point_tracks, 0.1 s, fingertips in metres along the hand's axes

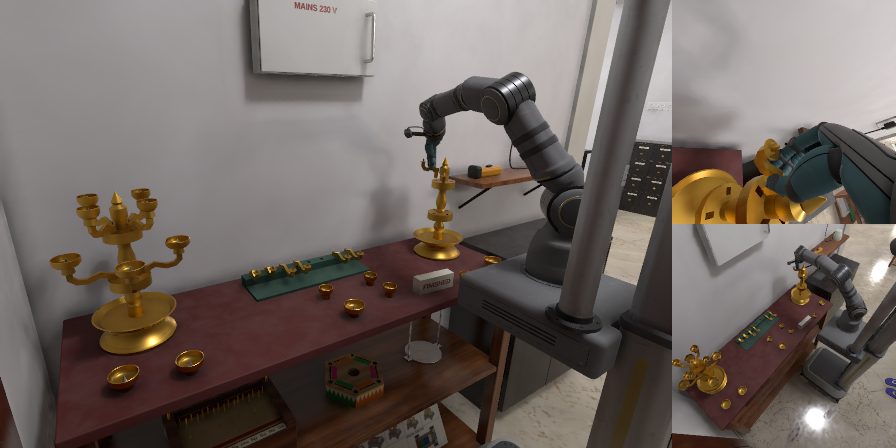R 315 -189 1279, 12 94 31, 25 -33 91, 4, tips 13 31 104, 20 48 105, 6 48 105. Base. Camera 523, 1 -95 -32
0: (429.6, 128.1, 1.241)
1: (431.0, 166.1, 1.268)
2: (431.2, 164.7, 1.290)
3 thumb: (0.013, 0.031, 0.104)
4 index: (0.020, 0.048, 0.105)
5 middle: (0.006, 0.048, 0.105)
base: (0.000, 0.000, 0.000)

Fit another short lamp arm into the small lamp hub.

0: (429.5, 128.2, 1.241)
1: (430.9, 166.1, 1.269)
2: (431.1, 164.9, 1.287)
3 thumb: (0.014, 0.039, 0.102)
4 index: (0.019, 0.043, 0.103)
5 middle: (0.005, 0.044, 0.103)
